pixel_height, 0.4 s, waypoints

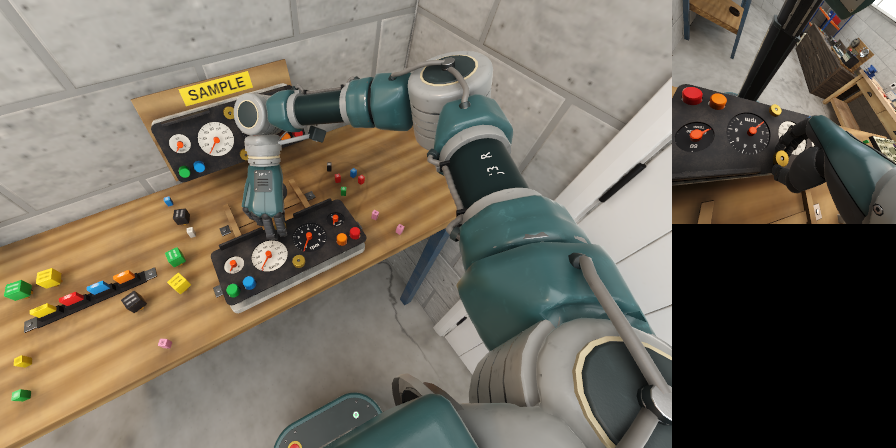R -120 520 359, 1 100 0, -1 0 -100, 17, tips 15 32 124, 24 64 125, 7 64 125, -10 41 58, -21 41 53. Base. Camera 585, 0 82 57, 100 0 0

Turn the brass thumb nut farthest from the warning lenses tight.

R279224065501600500486t501509497i499494499m499494498r499501499l500501498 B500500500
